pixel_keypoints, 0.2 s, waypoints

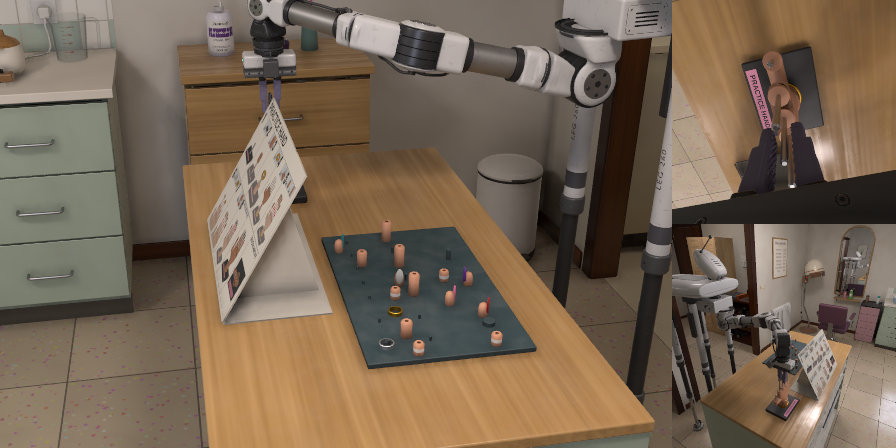R -143 -259 1999, 0 90 43, 99 -8 15, 16. Base. Camera 825, 0 -90 -43

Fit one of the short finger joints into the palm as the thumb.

R432219491422301491447299492 B500500500
